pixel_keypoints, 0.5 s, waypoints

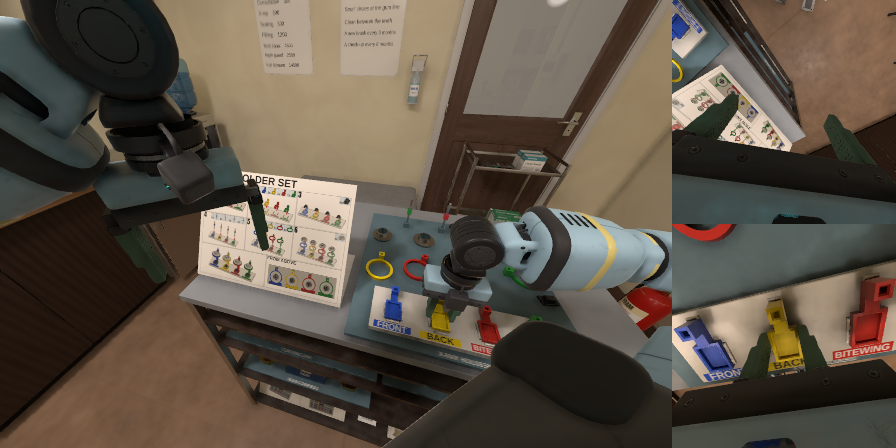R 232 199 499, 0 81 59, 97 15 -21, 35. L -154 37 282, 0 81 59, -89 27 -36, 110. Base. Camera 1357, 0 -81 -59

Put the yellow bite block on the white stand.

R621572488593624486615631490 L339405505318568503430520503 B500500500
